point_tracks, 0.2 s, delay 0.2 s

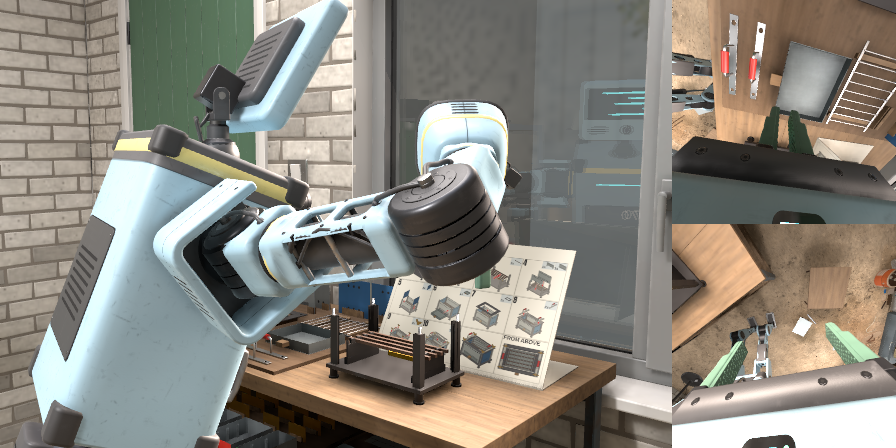R 171 69 971, 1 99 11, 46 10 -88, 110. L -99 156 1591, 1 99 11, 68 -8 73, 14. Base. Camera 482, 0 -99 -11
0: (455.3, 187.5, 0.957)
1: (427.9, 264.4, 1.028)
2: (484.2, 279.0, 0.913)
10: (291.9, 238.7, 1.579)
11: (298.0, 288.2, 1.604)
12: (287.5, 290.5, 1.579)
base: (0.000, 0.000, 0.000)

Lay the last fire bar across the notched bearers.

0: (455.2, 187.5, 0.957)
1: (427.9, 264.4, 1.028)
2: (484.1, 278.9, 0.913)
10: (259.4, 242.7, 1.638)
11: (265.6, 290.4, 1.664)
12: (255.0, 292.7, 1.639)
